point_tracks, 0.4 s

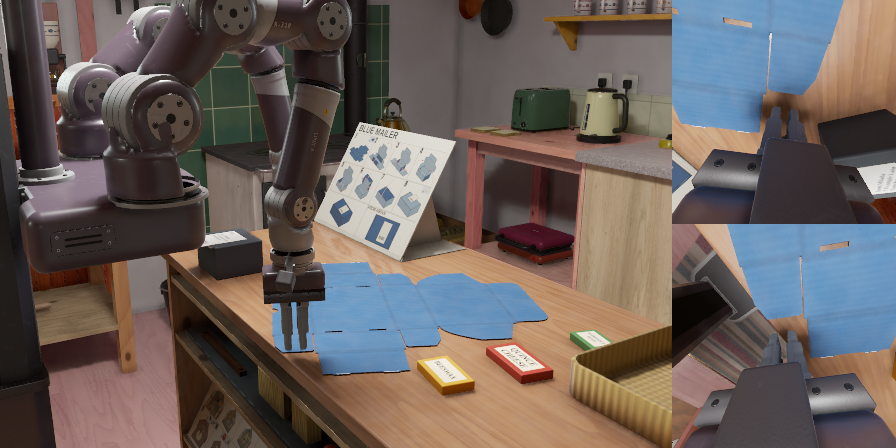R -65 186 1139, 1 96 26, 99 -5 12, 12. L -97 74 1539, 1 96 27, -100 2 -4, 12. Base. Camera 516, -1 -96 -26
0: (292.1, 268.0, 1.108)
1: (284.2, 339.5, 1.137)
2: (304.4, 338.2, 1.141)
10: (288.8, 203.1, 1.507)
11: (283.1, 257.1, 1.538)
12: (297.8, 256.7, 1.540)
base: (0.000, 0.000, 0.000)

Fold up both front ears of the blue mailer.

0: (292.0, 282.0, 1.114)
1: (284.1, 352.9, 1.143)
2: (304.1, 351.4, 1.147)
10: (289.1, 213.8, 1.514)
11: (283.9, 267.3, 1.546)
12: (298.5, 266.9, 1.547)
